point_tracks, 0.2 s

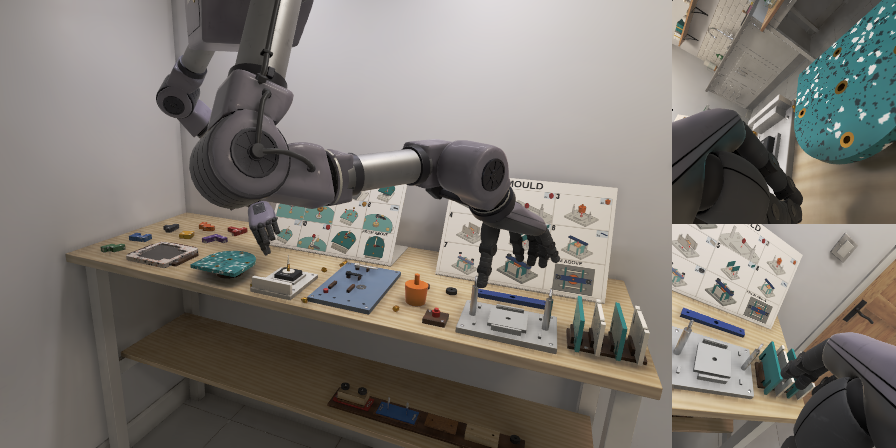R 280 74 790, 9 93 36, 80 -28 53, 96, tips 15 -12 123, 26 105 124, 5 106 125, -16 106 122, -40 102 103. L -197 75 1363, 32 93 19, -10 -16 98, 0, tips 14 -39 125, 20 -48 125, 5 -43 71, -11 -40 63, -27 -38 57. Base. Camera 511, 2 -96 -28
0: (507.1, 199.0, 0.747)
1: (481.8, 279.6, 0.760)
2: (524.7, 256.4, 0.821)
3: (0.015, -0.012, 0.123)
4: (0.026, 0.105, 0.124)
5: (0.005, 0.106, 0.125)
6: (-0.016, 0.106, 0.122)
7: (-0.040, 0.102, 0.103)
10: (251.4, 210.0, 1.340)
11: (266.2, 248.5, 1.373)
12: (265.9, 250.0, 1.353)
13: (0.014, -0.039, 0.125)
14: (0.020, -0.048, 0.125)
15: (0.005, -0.043, 0.071)
16: (-0.011, -0.040, 0.063)
17: (-0.027, -0.038, 0.057)
base: (0.000, 0.000, 0.000)

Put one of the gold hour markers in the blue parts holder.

0: (507.0, 199.0, 0.747)
1: (481.8, 279.6, 0.760)
2: (524.6, 256.4, 0.821)
10: (249.1, 207.1, 1.323)
11: (265.0, 246.1, 1.353)
12: (264.4, 247.6, 1.333)
13: (0.015, -0.033, 0.125)
14: (0.021, -0.059, 0.127)
15: (0.005, -0.043, 0.073)
16: (-0.011, -0.040, 0.065)
17: (-0.027, -0.038, 0.059)
